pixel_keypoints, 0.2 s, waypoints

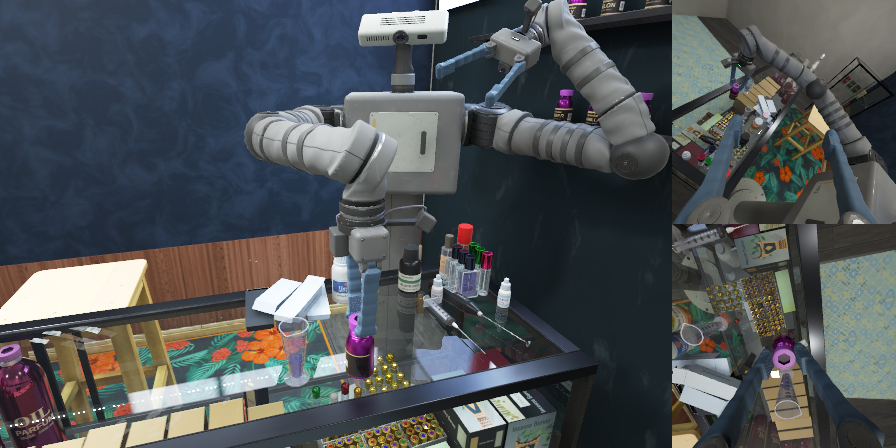R 39 146 616, 1 94 35, 25 34 -91, 32. L 265 -288 818, -80 58 -16, -56 -62 55, 124. Camera 1355, -2 -94 -35

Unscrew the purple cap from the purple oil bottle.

R525525495520621489527644503 L663246495597270493646312496
